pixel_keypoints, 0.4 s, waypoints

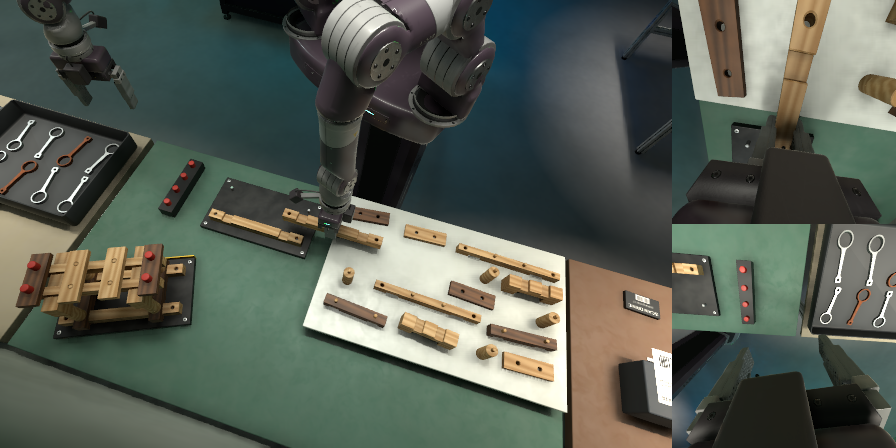R -521 -285 798, -5 47 88, -100 -6 -3, 94. L -9 12 882, -5 48 88, -30 83 -47, 24. Base. Camera 819, 5 -47 -88

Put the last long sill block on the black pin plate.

R243243500 L443421552444470548449454543 B500500500
